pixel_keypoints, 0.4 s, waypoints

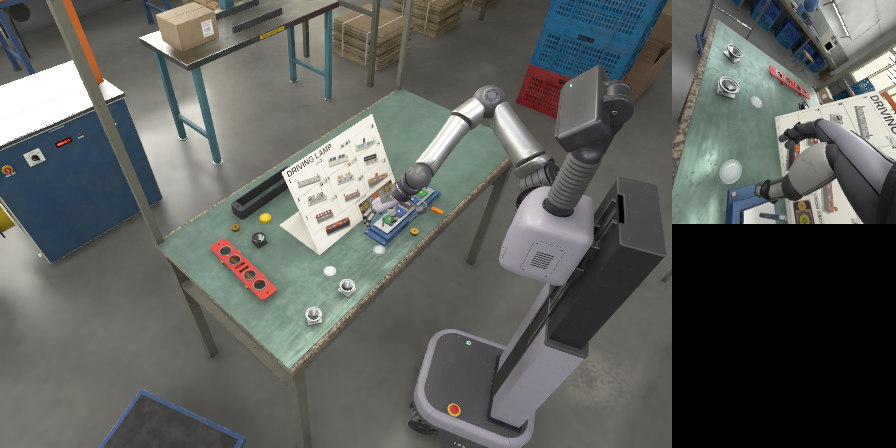R 136 -1 1349, -1 68 74, -100 5 -6, 58, tips 12 4 105, 20 75 105, 5 75 105, -8 34 55. Base. Camera 1915, 1 -68 -74

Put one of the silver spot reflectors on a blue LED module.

R526493444533528456514543439t500500500i500500500m500500500r500500500 B500500500
